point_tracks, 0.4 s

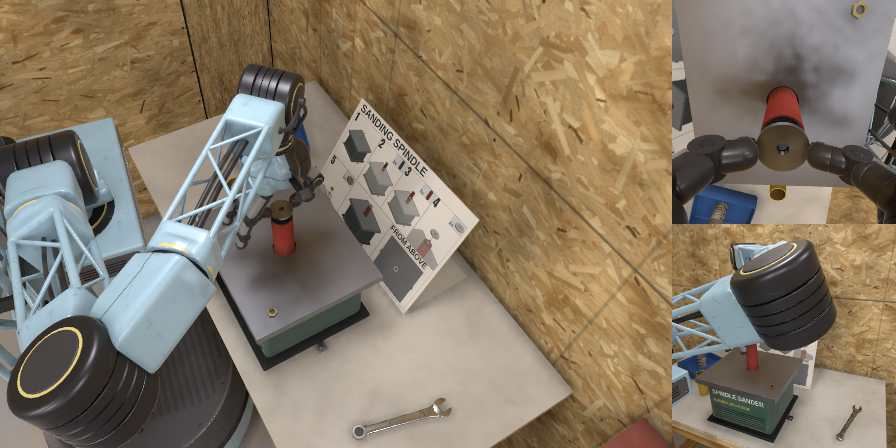R -104 -28 1066, -3 59 81, -87 39 -31, 36, tips 0 -32 158, 30 94 176, 0 28 160, -30 96 176. Camera 1183, 2 -58 -81
0: (276.2, 165.2, 0.969)
1: (293.1, 202.3, 1.075)
2: (266.2, 213.7, 1.057)
3: (0.000, -0.032, 0.158)
4: (0.030, 0.094, 0.176)
5: (0.000, 0.028, 0.160)
6: (-0.030, 0.096, 0.176)

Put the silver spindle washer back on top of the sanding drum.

0: (276.7, 169.1, 0.976)
1: (290.0, 206.9, 1.080)
2: (270.2, 215.4, 1.067)
3: (0.000, -0.027, 0.156)
5: (0.000, 0.021, 0.157)
6: (-0.030, 0.095, 0.176)
